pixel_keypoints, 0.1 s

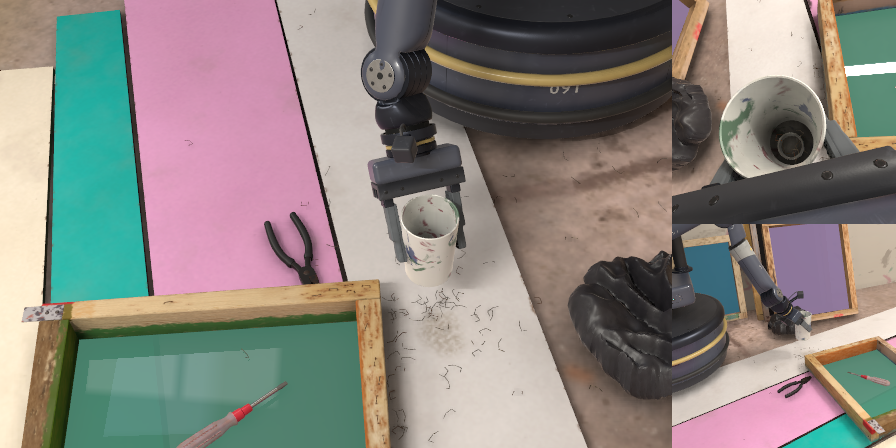R 120 27 1219, 20 96 17, -97 22 -10, 67. Camera 1116, -7 -65 -76

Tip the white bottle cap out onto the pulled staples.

R592445490639574487577594491
